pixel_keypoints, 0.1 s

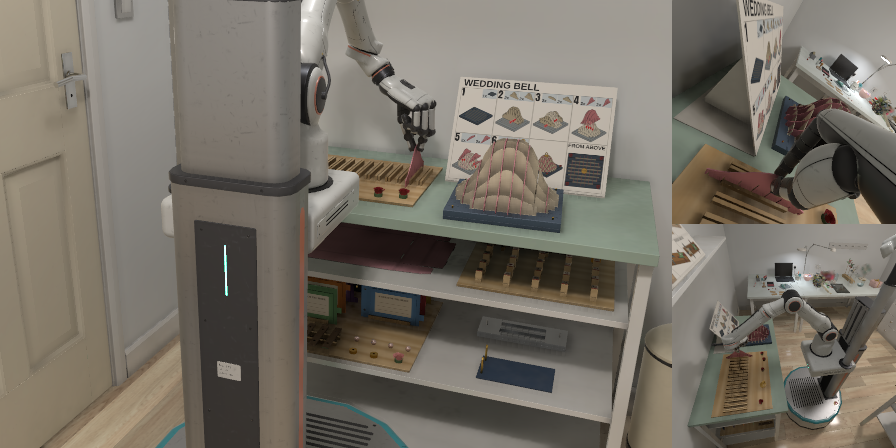R 218 -217 2042, 6 94 33, 90 10 -43, 0, tips 21 56 177, 23 77 179, 9 62 105, -14 57 94, -30 56 84. Base. Camera 1372, 2 -94 -35

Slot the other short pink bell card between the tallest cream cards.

R578303497575370497582370497t501509496i502491496m500499496r500500496l501500497 B500500500
